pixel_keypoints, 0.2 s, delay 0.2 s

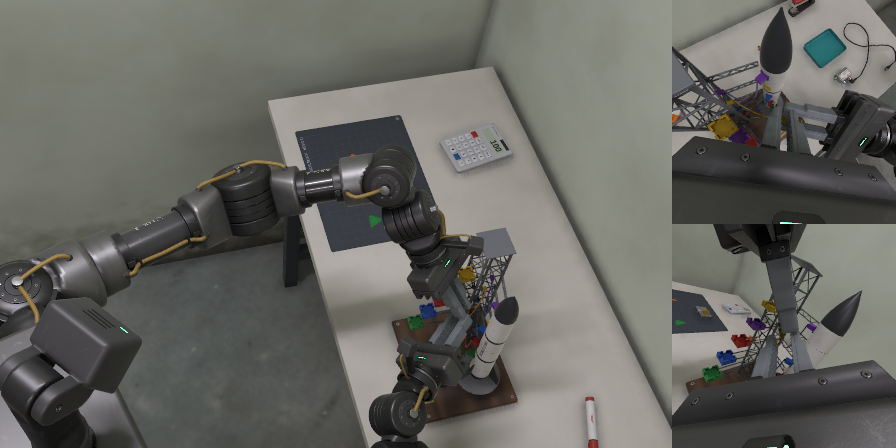R 212 169 1498, 54 -67 51, 68 0 -73, 19. L 214 142 1484, 46 74 49, -54 67 -51, 9. Base. Camera 1553, 6 -56 -83

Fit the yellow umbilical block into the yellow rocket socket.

R588715501613637501630640502 L595547500620629501626615499 B500500500
